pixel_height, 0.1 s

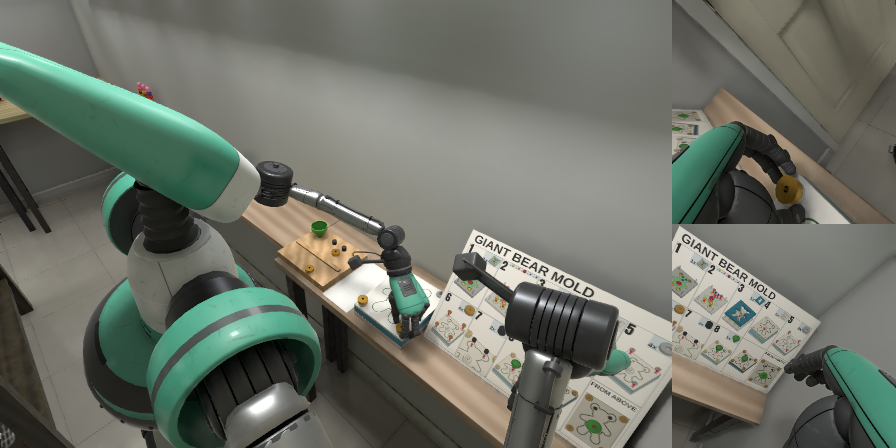R 248 440 259, 0 100 0, 83 0 55, 96, tips 15 -12 123, 21 106 124, 4 106 125, -13 107 122, -28 104 102. L 133 743 571, 0 100 1, -36 -1 93, 28, tips 15 -25 124, 24 -68 125, 6 -67 125, -10 -43 56, -22 -41 51. Base. Camera 810, -2 60 80, 100 3 0

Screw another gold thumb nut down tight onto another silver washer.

R545375369 L400326067499457499501t500500500i500499500m500500500r500501502l500501501 B500500500
